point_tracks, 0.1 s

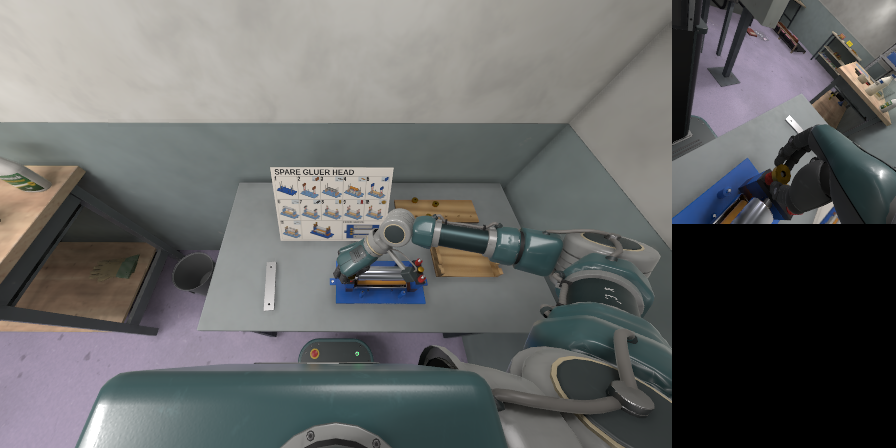R 46 149 647, 0 50 86, -94 29 -17, 18, tips 15 31 124, 24 63 125, 6 65 125, -10 40 65, -22 39 59. Base. Head 0 60. Camera 795, 0 -50 -86
0: (354.0, 259.3, 0.543)
1: (357.1, 272.3, 0.650)
2: (345.0, 276.7, 0.644)
3: (0.015, 0.031, 0.124)
4: (0.024, 0.063, 0.125)
5: (0.006, 0.065, 0.125)
6: (-0.010, 0.040, 0.065)
7: (-0.022, 0.039, 0.059)
base: (0.000, 0.000, 0.000)
head: (-0.001, 1.040)

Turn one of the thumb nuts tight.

0: (354.3, 260.5, 0.542)
1: (354.8, 274.7, 0.647)
2: (347.8, 276.5, 0.644)
3: (0.019, 0.063, 0.109)
4: (0.022, 0.049, 0.119)
5: (0.005, 0.048, 0.117)
6: (-0.010, 0.040, 0.062)
7: (-0.020, 0.040, 0.056)
